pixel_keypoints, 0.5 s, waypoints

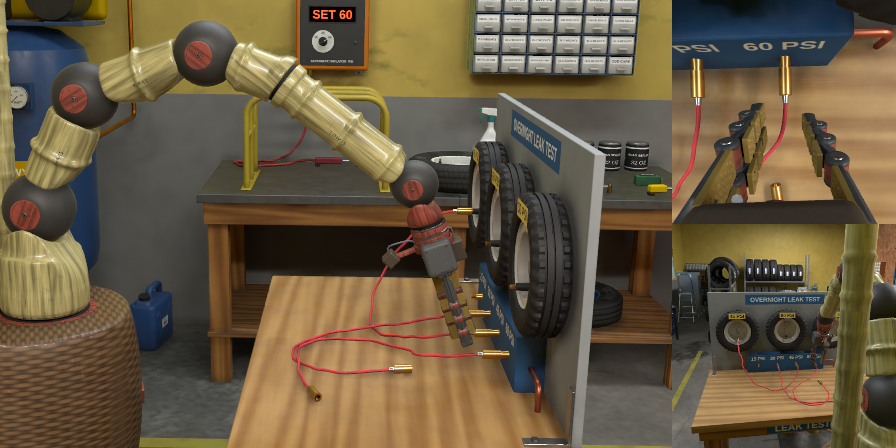R 223 187 1620, 33 92 23, 0 24 -97, 38. Camera 657, 1 -97 -24

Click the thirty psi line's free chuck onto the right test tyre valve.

R537570507555652509561669510
